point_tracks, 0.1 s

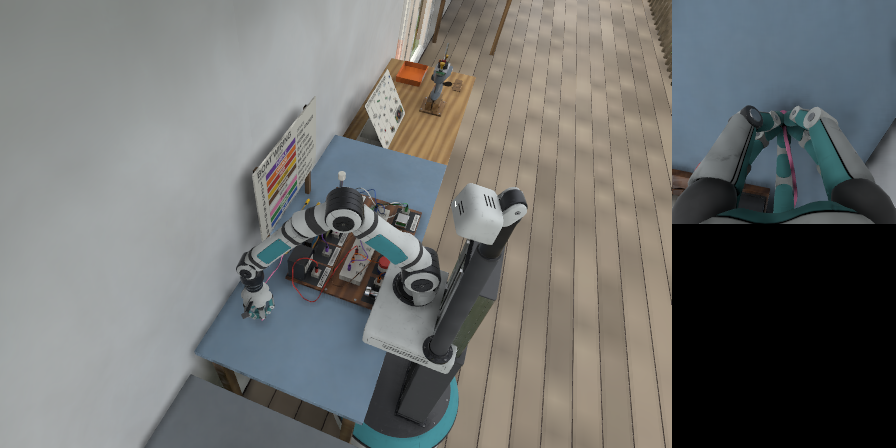R -271 321 1498, 2 75 66, -41 -60 69, 8, tips 0 -12 146, 11 -4 146, 7 10 145, -7 9 145, -11 -4 146. Base. Camera 2196, 4 -65 -76
0: (254.7, 290.8, 1.419)
1: (260.8, 315.2, 1.489)
2: (258.6, 309.5, 1.508)
3: (0.000, -0.012, 0.146)
4: (0.011, -0.004, 0.146)
5: (0.007, 0.010, 0.145)
6: (-0.007, 0.009, 0.145)
7: (-0.011, -0.004, 0.146)
base: (0.000, 0.000, 0.000)

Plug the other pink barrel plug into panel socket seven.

0: (255.4, 291.6, 1.415)
1: (260.5, 313.9, 1.492)
2: (258.9, 309.6, 1.505)
3: (0.000, -0.008, 0.143)
4: (0.005, -0.001, 0.142)
5: (0.003, 0.005, 0.142)
6: (-0.003, 0.004, 0.142)
7: (-0.005, -0.002, 0.143)
